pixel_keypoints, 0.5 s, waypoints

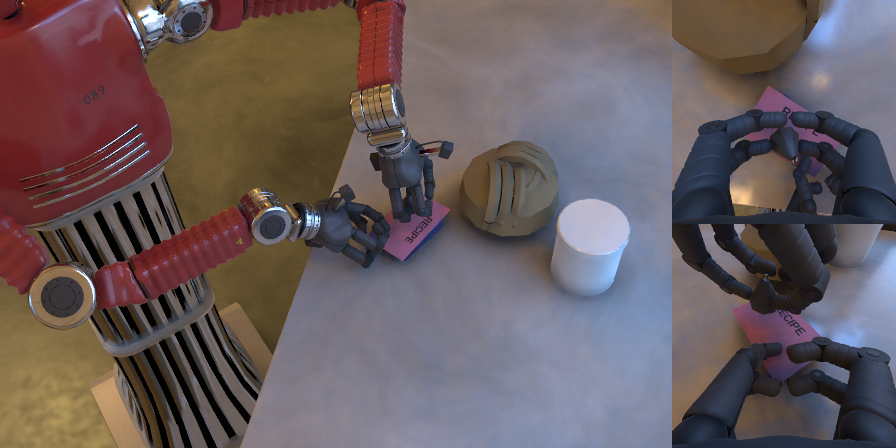R 85 13 1470, 84 11 53, 28 74 -61, 5, tips 0 -9 147, 18 11 108, -18 11 108, -18 -11 108. L 148 -36 1466, 35 61 71, -16 79 -60, 3, tips 18 14 128, 18 -5 126, -18 -21 131, -18 23 131. Camera 1212, -9 -61 -79

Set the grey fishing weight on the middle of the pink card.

R489499501545501503550520500t499498501i500500500m500500500r500500500 L564424503583500502584481504i500499500m500512495r500488495
